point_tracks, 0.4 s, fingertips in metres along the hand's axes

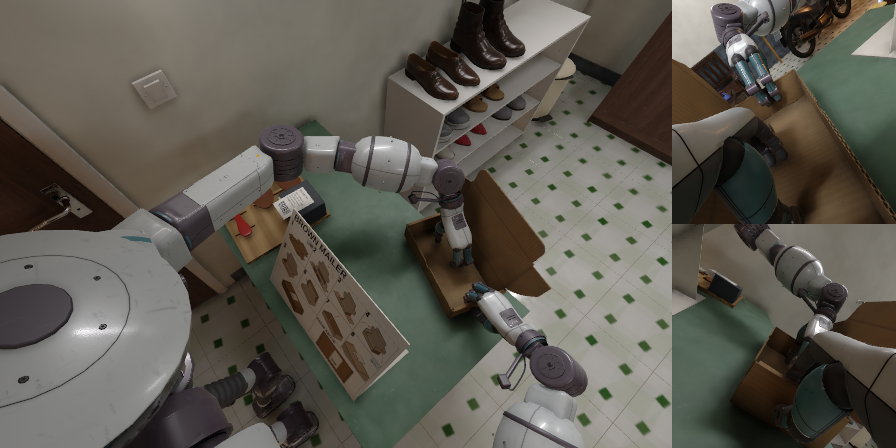R 377 225 871, -6 13 99, -33 -94 10, 7, tips 22 47 151, 29 72 153, 6 75 152. L 344 82 983, 8 51 86, -41 -76 49, 68, tips 21 -14 152, 30 -101 155, 6 -103 154. Base. Camera 1735, -7 -50 -86
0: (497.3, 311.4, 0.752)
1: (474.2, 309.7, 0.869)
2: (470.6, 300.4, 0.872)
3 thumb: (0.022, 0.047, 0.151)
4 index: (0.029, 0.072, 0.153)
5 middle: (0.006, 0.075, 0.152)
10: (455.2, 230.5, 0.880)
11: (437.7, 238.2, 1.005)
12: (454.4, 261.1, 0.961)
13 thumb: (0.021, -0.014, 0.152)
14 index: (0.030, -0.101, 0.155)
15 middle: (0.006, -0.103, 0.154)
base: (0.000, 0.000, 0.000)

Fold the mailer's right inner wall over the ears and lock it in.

0: (489.1, 295.9, 0.771)
1: (472.8, 307.7, 0.877)
2: (469.2, 300.7, 0.885)
3 thumb: (0.024, 0.064, 0.145)
4 index: (0.029, 0.062, 0.149)
5 middle: (0.006, 0.073, 0.151)
10: (453.7, 233.4, 0.895)
11: (436.6, 240.7, 1.018)
12: (452.2, 262.6, 0.978)
13 thumb: (0.022, -0.019, 0.153)
14 index: (0.030, -0.103, 0.155)
15 middle: (0.006, -0.104, 0.155)
